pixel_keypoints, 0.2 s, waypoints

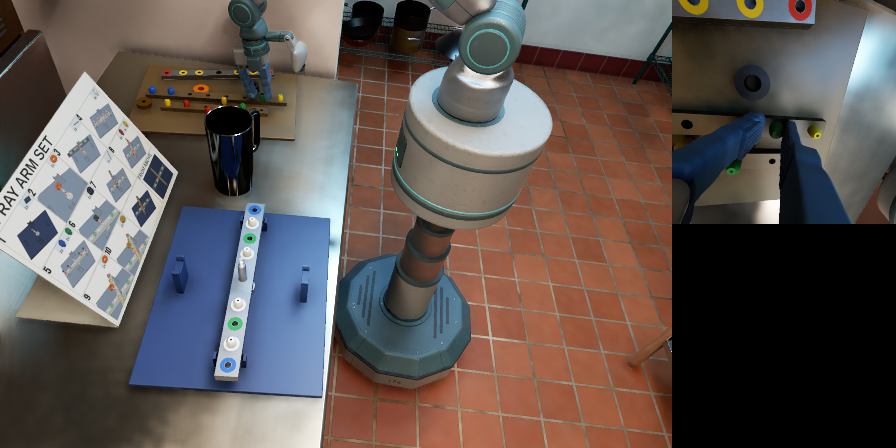R -197 -361 1387, 6 66 75, 99 6 -14, 25. Base. Camera 1777, 10 -64 -76

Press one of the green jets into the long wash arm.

R421249501421307501437307501
